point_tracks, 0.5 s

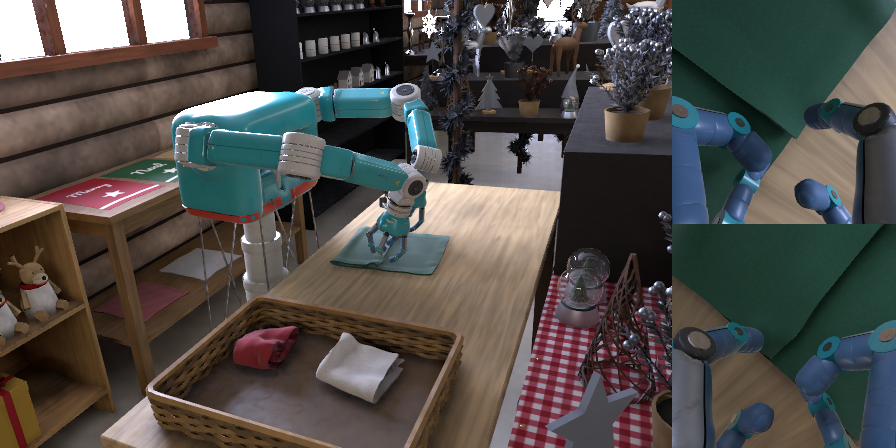R 124 78 1453, -23 85 47, 86 41 -31, 37, tips 0 -28 121, 19 0 91, 0 23 123, -19 0 91. L 197 2 1644, -24 85 47, -86 -41 31, 37, tips 0 27 121, 19 0 91, 0 -23 123, -19 0 91. Base. Camera 1445, -7 -93 -36
0: (395.8, 213.3, 1.397)
1: (373.0, 248.4, 1.462)
2: (392.5, 257.8, 1.444)
3: (0.000, -0.028, 0.121)
4: (0.019, 0.000, 0.091)
5: (0.000, 0.023, 0.123)
6: (-0.019, 0.000, 0.091)
10: (414.7, 187.6, 1.587)
11: (393.5, 219.5, 1.653)
12: (411.0, 227.6, 1.635)
13: (0.000, 0.027, 0.121)
14: (0.019, 0.000, 0.091)
15: (0.000, -0.023, 0.123)
16: (-0.019, 0.000, 0.091)
base: (0.000, 0.000, 0.000)

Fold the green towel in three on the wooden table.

0: (390.2, 191.4, 1.380)
1: (380.1, 234.4, 1.438)
2: (401.0, 237.7, 1.413)
3: (0.000, -0.027, 0.121)
10: (410.0, 168.0, 1.571)
11: (400.1, 206.7, 1.629)
12: (418.8, 209.3, 1.604)
15: (0.000, -0.024, 0.123)
16: (-0.020, 0.000, 0.091)
